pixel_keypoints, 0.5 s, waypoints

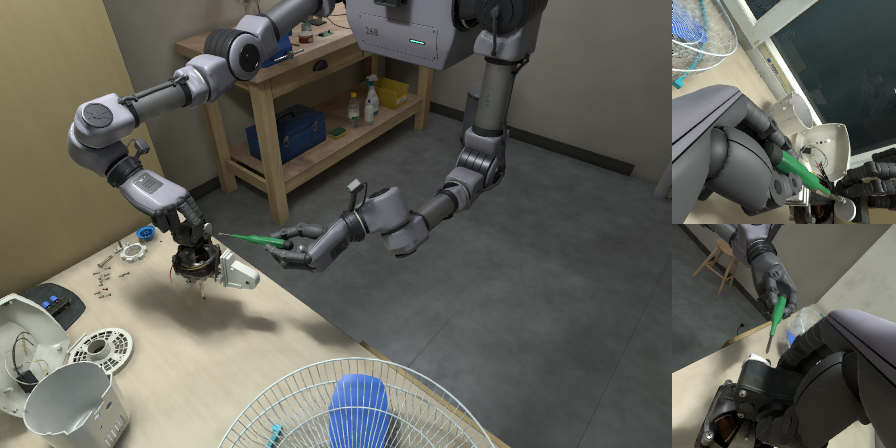R -284 15 842, 21 80 56, 89 8 -45, 37, tips 16 16 124, 22 66 126, 5 69 126, -12 43 55, -28 40 51. L -115 37 821, -97 -7 24, 19 -84 50, 4, tips 15 -35 124, 21 -59 126, 5 -48 123, -12 -43 56, -28 -41 50. Base. Camera 797, -4 -76 -65

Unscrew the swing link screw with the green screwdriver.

R323427497343507493359510501t503533491i500486495m499484493r500499501l500500500 L500538503439524499436535500t503484495i498519492m500495503r500500500l500500500 B500500500
